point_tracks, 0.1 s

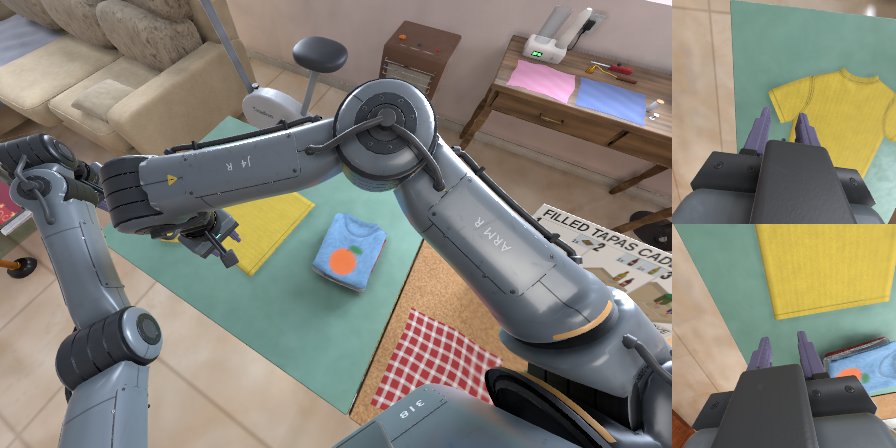R -264 50 543, -10 36 93, 58 -73 35, 38. L -567 -56 594, -19 29 94, 58 -74 35, 37. Camera 1521, 0 -43 -90
0: (204.0, 226.2, 0.432)
1: (216.9, 253.0, 0.533)
2: (235.0, 234.5, 0.553)
10: (81.8, 180.5, 0.481)
11: (130.6, 194.4, 0.604)
12: (110.9, 209.5, 0.584)

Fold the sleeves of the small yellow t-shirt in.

0: (209.3, 230.5, 0.450)
1: (220.8, 255.7, 0.551)
2: (238.2, 237.7, 0.571)
10: (91.3, 186.0, 0.500)
11: (136.8, 198.4, 0.622)
12: (117.9, 213.2, 0.602)
